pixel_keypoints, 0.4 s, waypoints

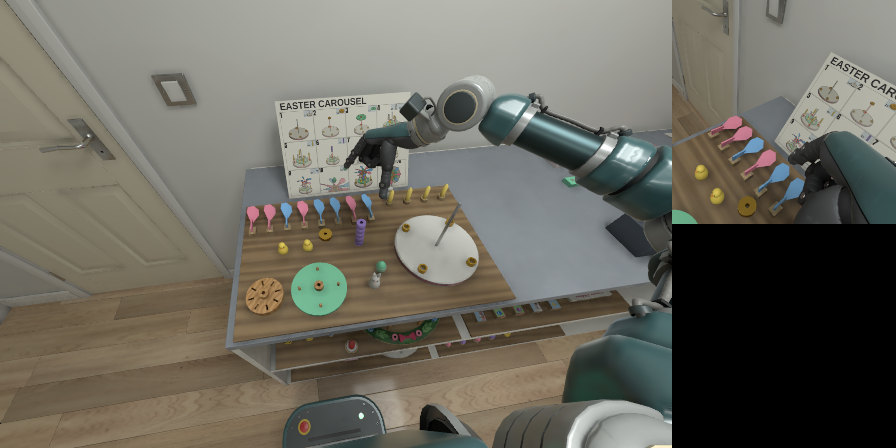R 61 -99 530, -33 76 56, -59 -63 50, 72, tips 15 -12 123, 15 106 124, 6 44 74, -10 40 67, -22 39 60. Base. Camera 619, 0 -62 -79

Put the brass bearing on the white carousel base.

R546341490540443496509408499t500500500i500500500m500500501r500500500l500500500 B500500500
